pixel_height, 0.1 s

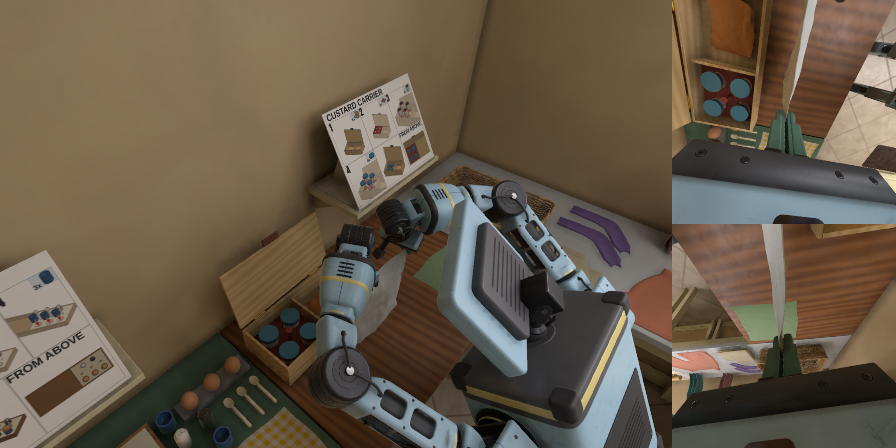R 211 857 892, 32 88 36, -81 6 58, 2. L 48 860 712, 0 100 1, 75 1 -66, 2. Base. Camera 1141, 0 65 76, 100 0 0

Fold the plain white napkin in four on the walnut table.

R407248284500500500498 L353297280500500500499 B500500500
